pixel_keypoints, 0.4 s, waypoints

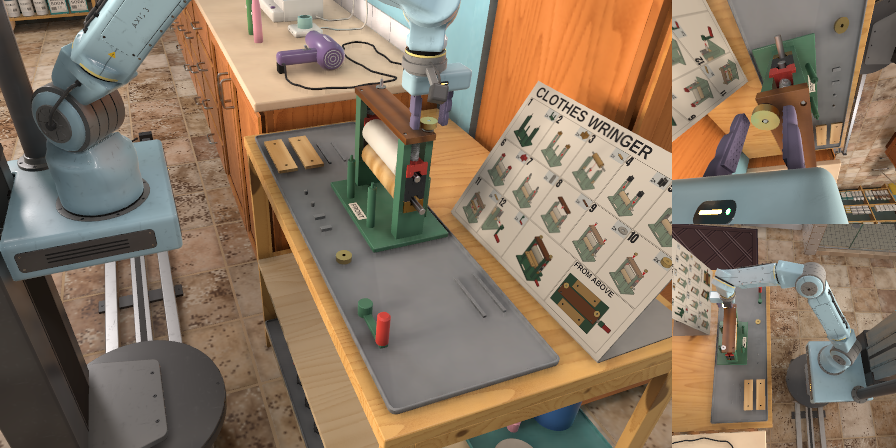R 137 -171 913, -1 81 58, -95 18 -26, 41. Base. Camera 644, 1 -81 -58

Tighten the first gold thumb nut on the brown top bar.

R595242489594339505580360475 B500501500
